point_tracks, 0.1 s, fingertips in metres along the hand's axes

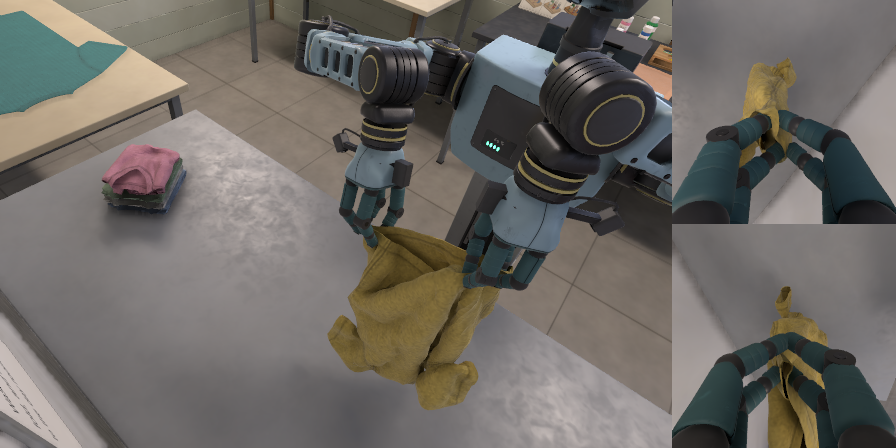R 47 10 615, -10 88 47, 75 -24 61, 0, tips 19 -1 129, 19 6 133, -19 5 133, -19 -8 131. L 177 63 490, -18 75 64, -16 62 -77, 0, tips 19 -2 128, 19 -10 133, -19 -4 131, -19 8 130. Base. Camera 787, 9 -67 -74
0: (379.2, 152.6, 0.559)
1: (362.0, 231.8, 0.609)
2: (371.5, 228.4, 0.621)
3 thumb: (0.019, -0.001, 0.129)
4 index: (0.019, 0.006, 0.133)
5 middle: (-0.019, 0.005, 0.133)
6 ring: (-0.019, -0.008, 0.131)
10: (533.9, 196.2, 0.414)
11: (485.7, 282.4, 0.483)
12: (483.7, 270.2, 0.498)
13 thumb: (0.019, -0.002, 0.128)
14 index: (0.019, -0.010, 0.133)
15 middle: (-0.019, -0.004, 0.131)
16 ring: (-0.019, 0.008, 0.130)
base: (0.000, 0.000, 0.000)

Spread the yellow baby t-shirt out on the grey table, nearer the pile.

0: (379.8, 140.1, 0.528)
1: (359.6, 220.7, 0.588)
2: (368.7, 216.4, 0.601)
3 thumb: (0.018, 0.034, 0.097)
4 index: (0.019, -0.045, 0.069)
5 middle: (-0.019, -0.046, 0.069)
6 ring: (-0.019, 0.042, 0.073)
10: (537.2, 198.5, 0.412)
11: (486.2, 283.6, 0.482)
12: (487.7, 272.4, 0.497)
13 thumb: (0.018, -0.035, 0.097)
14 index: (0.019, 0.042, 0.072)
15 middle: (-0.019, 0.043, 0.073)
16 ring: (-0.019, -0.039, 0.077)
